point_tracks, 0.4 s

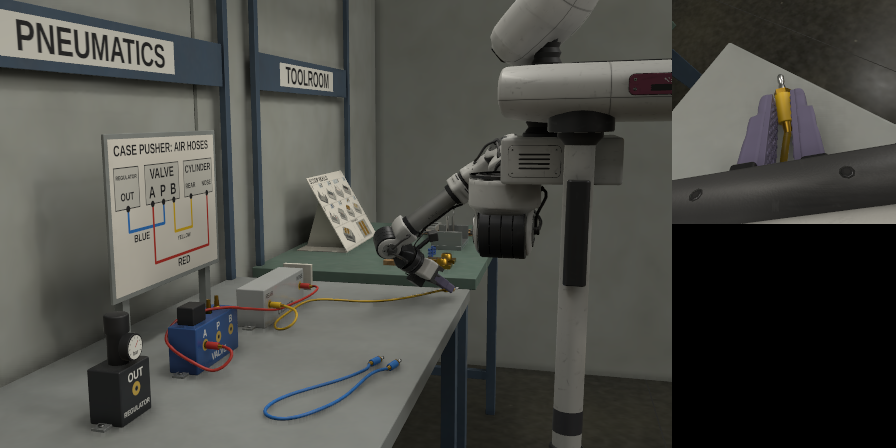R 292 165 1910, 73 53 43, 43 13 -90, 13. Base. Camera 468, -1 -99 -14
0: (414.8, 262.6, 1.859)
1: (442.7, 284.4, 1.925)
2: (449.7, 287.0, 1.896)
base: (0.000, 0.000, 0.000)

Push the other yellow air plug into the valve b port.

0: (397.1, 252.4, 1.818)
1: (425.6, 274.8, 1.885)
2: (430.3, 276.3, 1.868)
